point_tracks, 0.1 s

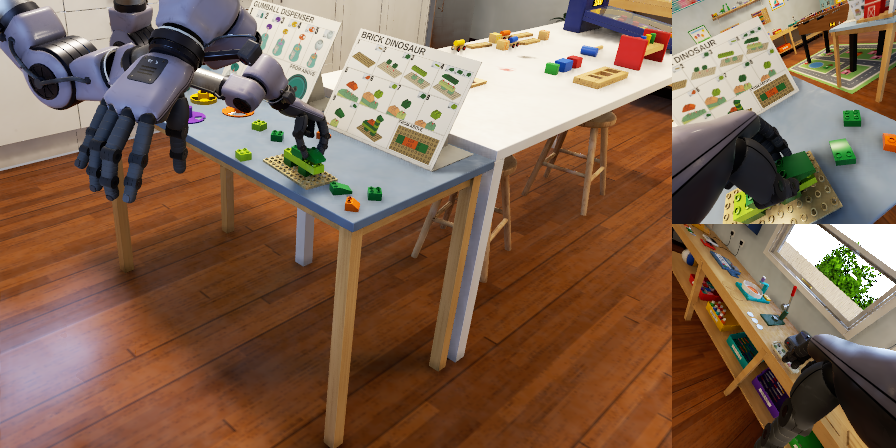R -215 -56 752, -15 91 38, -33 32 -89, 96, tips 15 -12 123, 26 105 124, 5 106 125, -16 106 122, -40 102 103. L -56 -175 1544, 8 94 33, -79 27 -56, 26, tips 15 -25 124, 22 -66 125, 5 -65 125, -12 -43 55, -28 -40 51. Base. Camera 677, 6 -87 -49
0: (155.8, 72.7, 0.706)
1: (178.4, 163.5, 0.804)
2: (120.2, 188.6, 0.701)
3: (0.015, -0.012, 0.123)
4: (0.026, 0.105, 0.124)
5: (0.005, 0.106, 0.125)
6: (-0.016, 0.106, 0.122)
7: (-0.040, 0.102, 0.103)
10: (307.0, 100.1, 1.504)
11: (304.2, 152.1, 1.532)
12: (319.5, 148.2, 1.557)
13: (0.015, -0.025, 0.124)
14: (0.022, -0.066, 0.125)
15: (0.005, -0.065, 0.125)
16: (-0.012, -0.043, 0.055)
17: (-0.028, -0.040, 0.051)
base: (0.000, 0.000, 0.000)

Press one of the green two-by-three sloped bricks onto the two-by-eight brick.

0: (155.8, 72.6, 0.706)
1: (178.5, 163.4, 0.803)
2: (120.2, 188.6, 0.700)
10: (307.1, 100.7, 1.505)
11: (306.7, 152.1, 1.536)
12: (317.1, 149.4, 1.554)
13: (0.018, -0.053, 0.114)
14: (0.021, -0.052, 0.121)
15: (0.005, -0.050, 0.119)
16: (-0.012, -0.042, 0.056)
17: (-0.027, -0.040, 0.051)
